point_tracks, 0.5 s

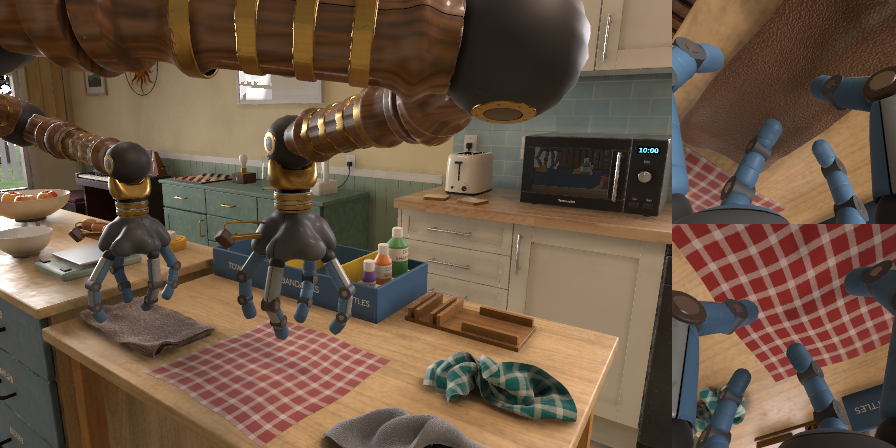R -66 152 798, 0 97 23, 37 -21 91, 44, tips 0 -47 179, 85 0 179, 0 17 179, -69 0 179. L -401 157 1000, 0 97 23, -81 -14 57, 45, tips 0 47 179, 85 0 179, 0 -17 179, -59 1 179. Base. Camera 437, 0 -97 -23
0: (293.3, 245.1, 0.771)
1: (285.7, 323.3, 0.769)
2: (303.1, 308.4, 0.827)
3: (0.000, -0.047, 0.179)
4: (0.085, 0.000, 0.179)
5: (0.000, 0.017, 0.179)
6: (-0.069, 0.000, 0.179)
10: (134.7, 242.9, 0.973)
11: (131.1, 295.7, 1.019)
12: (149.2, 302.9, 0.982)
13: (0.000, 0.047, 0.179)
14: (0.085, 0.000, 0.179)
15: (0.000, -0.017, 0.179)
16: (-0.059, 0.001, 0.179)
base: (0.000, 0.000, 0.000)

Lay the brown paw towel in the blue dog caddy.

0: (296.1, 245.9, 0.769)
1: (288.5, 324.4, 0.767)
2: (306.1, 309.1, 0.825)
6: (-0.070, 0.000, 0.179)
10: (135.4, 243.5, 0.972)
11: (132.1, 296.2, 1.019)
12: (149.9, 303.5, 0.980)
15: (0.000, -0.018, 0.179)
